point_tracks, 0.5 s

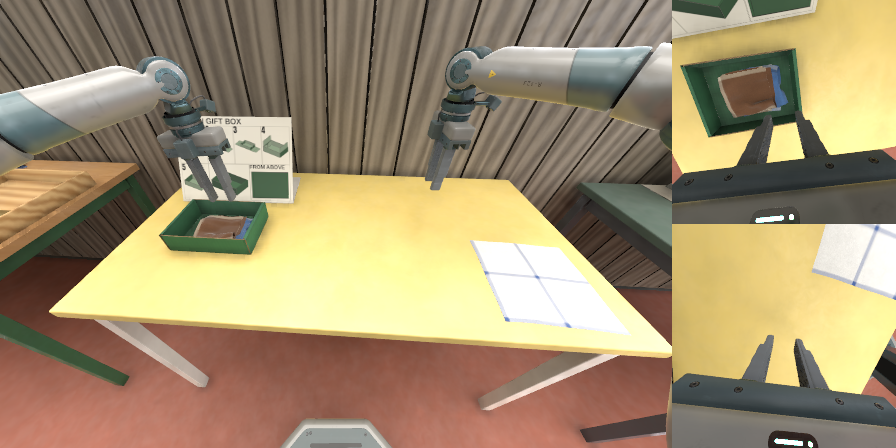R 270 -119 623, 0 74 67, 1 67 -74, 36. L -299 -74 588, 9 75 65, 99 -2 -11, 40. Base. Head 0 41. Camera 508, 0 -75 -66
0: (446.1, 137.0, 0.543)
1: (428.7, 175.1, 0.644)
2: (435.4, 185.7, 0.602)
10: (198.8, 150.6, 0.509)
11: (231.7, 194.3, 0.584)
12: (210.3, 195.0, 0.591)
base: (0.000, 0.000, 0.000)
head: (-0.002, 0.722)

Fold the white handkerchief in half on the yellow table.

0: (446.1, 137.0, 0.543)
1: (428.7, 175.0, 0.644)
2: (435.4, 185.7, 0.602)
10: (198.8, 150.6, 0.509)
11: (231.6, 194.3, 0.584)
12: (210.3, 195.0, 0.591)
base: (-0.056, -0.125, -0.002)
head: (-0.005, 0.722)
